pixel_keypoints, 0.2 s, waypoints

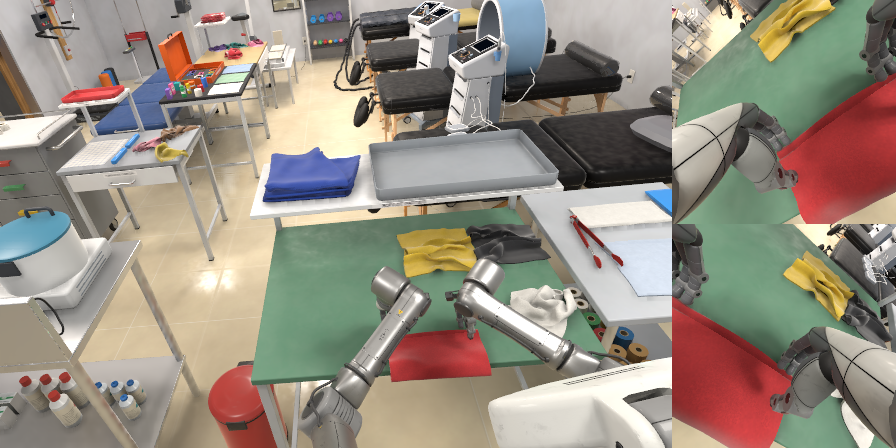R 366 293 1218, 10 95 30, 2 -31 95, 40, tips 14 22 134, 25 78 135, 6 79 135, -11 79 131. L 170 310 1227, 10 95 30, -2 30 -95, 40, tips 14 -23 134, 25 -79 135, 6 -79 135, -11 -80 131. Base. Camera 1028, -10 -81 -57

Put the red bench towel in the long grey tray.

R629595492633661494625640500t500500500m500500500r500499500 L556603490560668494557647499t500499500i500500500m500499500r500500500
